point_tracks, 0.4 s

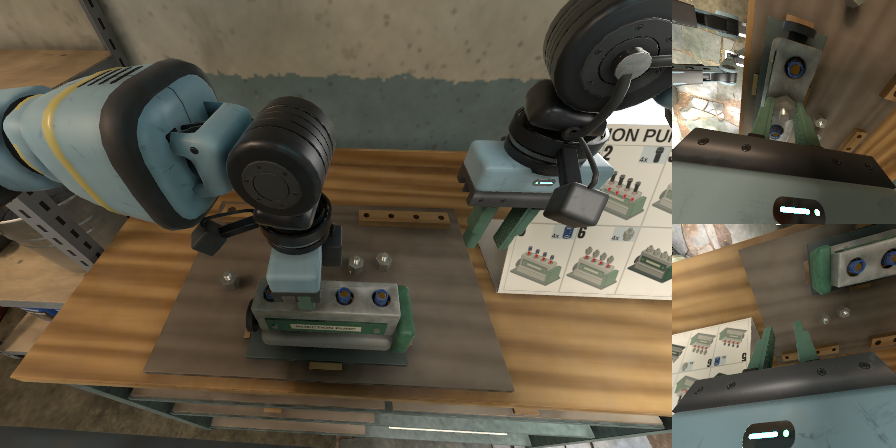R 188 16 343, 0 67 74, -100 -3 3, 28. L -38 87 370, 0 67 74, 1 -74 67, 27. Base. Head 3 48. Camera 477, 0 -67 -74
0: (539.1, 153.3, 0.254)
1: (505.9, 236.6, 0.343)
2: (466.8, 235.4, 0.344)
10: (297.0, 229.8, 0.281)
11: (307.8, 273.1, 0.386)
12: (305.0, 304.6, 0.354)
base: (0.000, 0.000, 0.000)
head: (0.055, 0.839)

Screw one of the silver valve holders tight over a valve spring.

0: (538.9, 153.8, 0.254)
1: (505.8, 237.0, 0.343)
2: (466.6, 235.8, 0.344)
10: (296.8, 229.8, 0.280)
11: (312.6, 283.7, 0.373)
12: (300.1, 292.0, 0.365)
